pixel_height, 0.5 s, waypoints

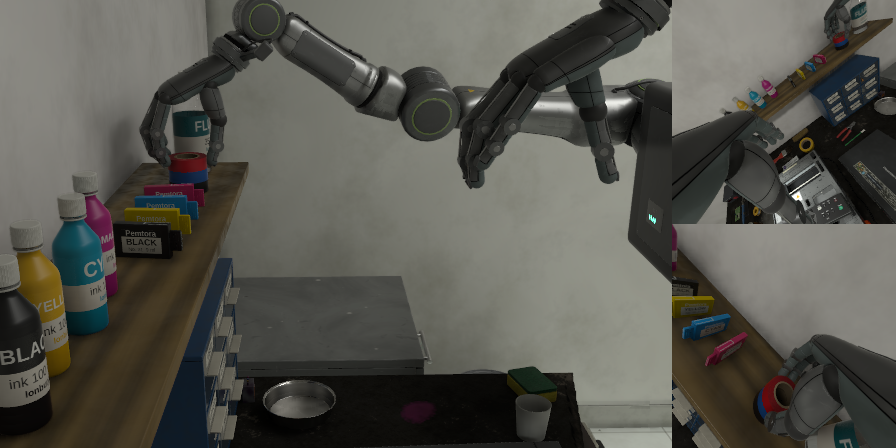R -239 272 1196, -7 100 -2, -95 -7 -31, 56, tips 18 17 148, 25 89 150, 5 91 150, -15 84 145, -33 87 130. L 207 187 758, 0 100 0, 100 0 -3, 114, tips 18 13 147, 25 -124 148, 5 -124 149, -15 -125 145, -33 -123 122. Camera 811, 0 31 95, 100 0 0

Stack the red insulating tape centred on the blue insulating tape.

R186156537500500500485t500502500i500499500m500499500l500500500 L540168624500500500500
